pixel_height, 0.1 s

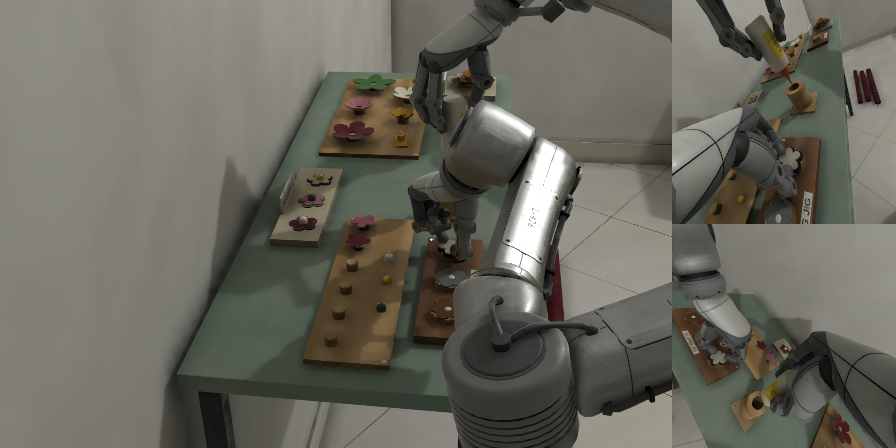R 142 493 1117, 0 100 0, -97 0 -26, 28, tips 15 26 134, 25 69 136, 6 72 135, -11 64 131. L 123 620 980, 3 100 1, 45 0 -89, 7, tips 17 -35 122, 18 -68 123, 7 -48 70, -11 -46 62. Camera 645, -2 51 86, 100 5 0

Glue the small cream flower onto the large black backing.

R452117153500500500485t500508499i499493498m500498500r500500500 L448247025500500500493t499495499i500504498m500500500r500500500
